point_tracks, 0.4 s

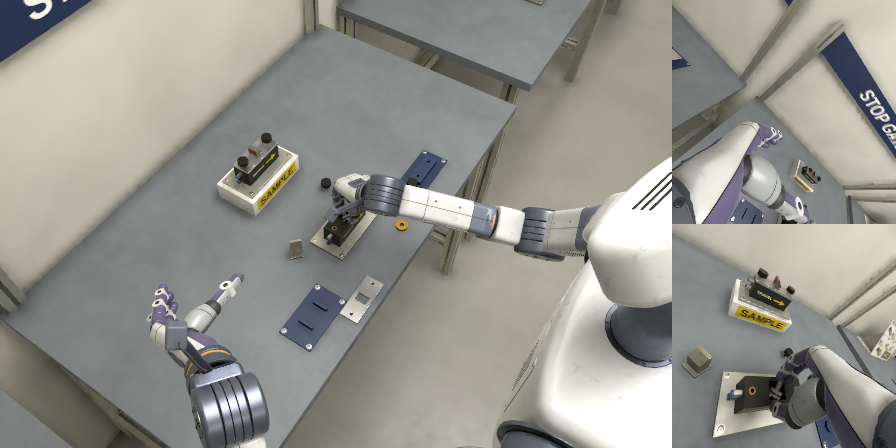R 23 -26 1371, -4 53 85, -45 -77 46, 29, tips 15 25 125, 24 68 125, 6 69 125, -10 40 66, -21 39 60. L -187 87 836, 15 -64 75, 92 -19 -35, 96, tips 15 12 123, 21 -106 124, 4 -106 125, -13 -107 122, -28 -104 102. Camera 1175, 0 -58 -82
0: (348.7, 180.0, 1.269)
1: (350.4, 219.7, 1.360)
2: (340.6, 203.2, 1.382)
3: (0.015, 0.025, 0.125)
4: (0.024, 0.068, 0.125)
5: (0.006, 0.069, 0.125)
6: (-0.010, 0.040, 0.066)
7: (-0.021, 0.039, 0.060)
10: (166.6, 357.5, 0.745)
11: (234.4, 279.9, 0.816)
12: (163.0, 293.3, 0.856)
13: (0.015, 0.012, 0.123)
14: (0.021, -0.106, 0.124)
15: (0.004, -0.106, 0.125)
16: (-0.013, -0.107, 0.122)
17: (-0.028, -0.104, 0.102)

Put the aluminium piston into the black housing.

0: (348.3, 173.4, 1.255)
1: (349.8, 213.5, 1.346)
2: (340.5, 197.9, 1.367)
3: (0.015, 0.027, 0.124)
4: (0.024, 0.067, 0.126)
5: (0.006, 0.068, 0.126)
10: (166.1, 356.9, 0.746)
11: (233.9, 279.5, 0.817)
12: (162.7, 293.0, 0.857)
